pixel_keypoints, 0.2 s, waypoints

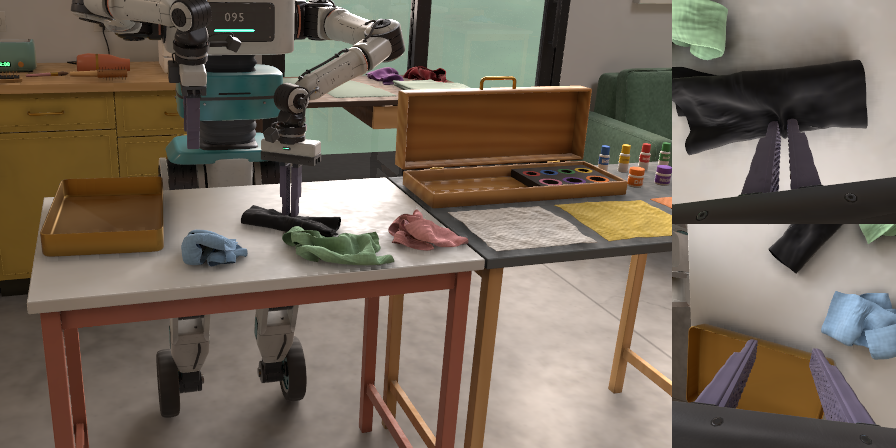R -301 -187 1610, -10 82 57, 24 57 -78, 65. L -105 -32 1779, -3 94 34, -94 -14 30, 10. Base. Camera 618, 3 -94 -35

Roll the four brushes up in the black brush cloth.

R355286501354351500358380500 L454406500449480500459481501 B500500500
